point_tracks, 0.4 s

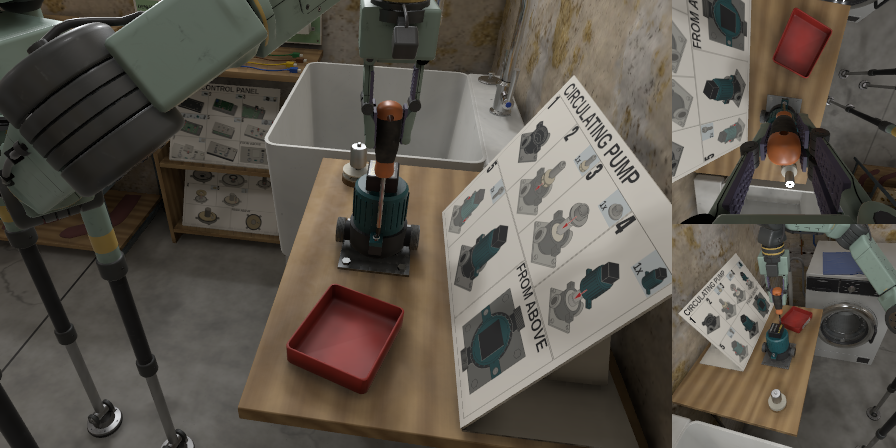R 66 -121 623, -2 80 60, -100 -3 -1, 31. Base. Camera 511, 2 -80 -60
0: (396.6, 27.9, 0.552)
1: (407.5, 127.5, 0.623)
2: (366.9, 126.4, 0.623)
base: (0.000, 0.000, 0.000)

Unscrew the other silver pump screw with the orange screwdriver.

0: (396.3, 33.9, 0.556)
1: (402.1, 130.1, 0.632)
2: (371.3, 133.4, 0.622)
